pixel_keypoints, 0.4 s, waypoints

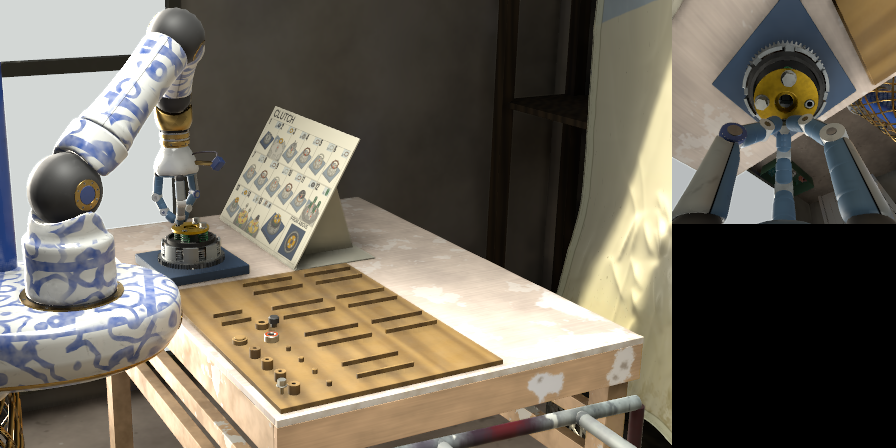R -322 -15 2135, 0 96 28, -68 21 -71, 7, tips 0 -11 146, 10 6 146, -11 6 146. Base. Camera 708, 1 -96 -29

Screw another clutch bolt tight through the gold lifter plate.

R340404500343487501343491501t500510495i488492493m512493493 B500500500
